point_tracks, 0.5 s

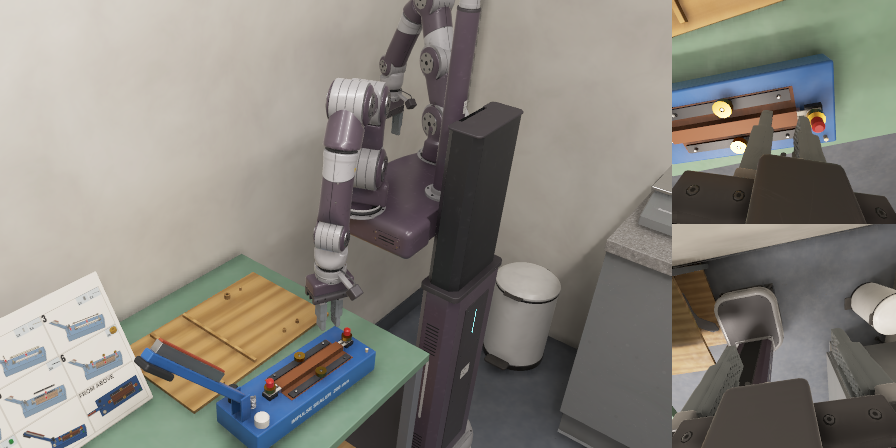R 155 -272 2169, -5 86 51, 62 -38 69, 94. L -17 216 1570, -4 86 51, 90 -19 39, 24. Base. Camera 1127, 5 -86 -51
0: (388.7, 97.5, 2.107)
1: (374.5, 139.9, 2.130)
2: (395.7, 129.2, 2.208)
10: (329.1, 275.6, 1.509)
11: (336.4, 317.5, 1.579)
12: (318.3, 322.4, 1.562)
base: (0.000, 0.000, 0.000)

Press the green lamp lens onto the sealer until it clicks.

0: (388.4, 97.5, 2.106)
1: (374.2, 140.0, 2.129)
2: (395.5, 129.2, 2.207)
10: (272.0, 282.7, 1.506)
11: (282.7, 328.6, 1.563)
12: (262.5, 329.9, 1.556)
